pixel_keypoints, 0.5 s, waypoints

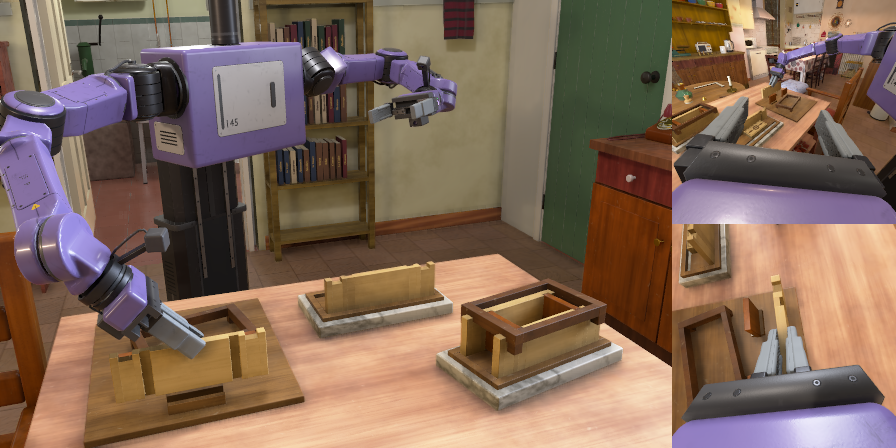R -193 157 817, 67 61 43, 31 29 -91, 12. L 123 -234 1303, -59 34 -74, -79 -1 62, 94. Base. Camera 1311, -3 -95 -32

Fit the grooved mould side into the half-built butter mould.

R285555494358629488359639502 L584318500 B500500500
